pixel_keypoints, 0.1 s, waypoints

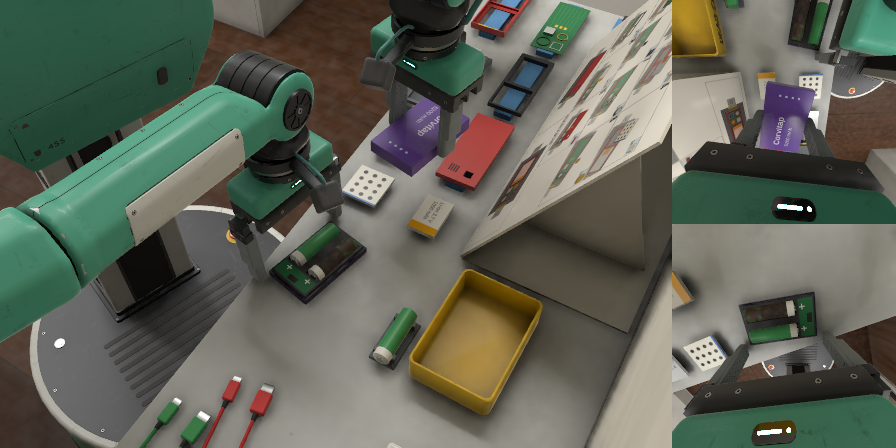R -46 15 861, 10 65 76, -69 59 -41, 110. L 94 -104 828, 5 62 78, -71 -53 46, 59. Camera 704, -5 -61 -79

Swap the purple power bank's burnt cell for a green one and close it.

R454383446500464445438542459 L589227499562338495607379503
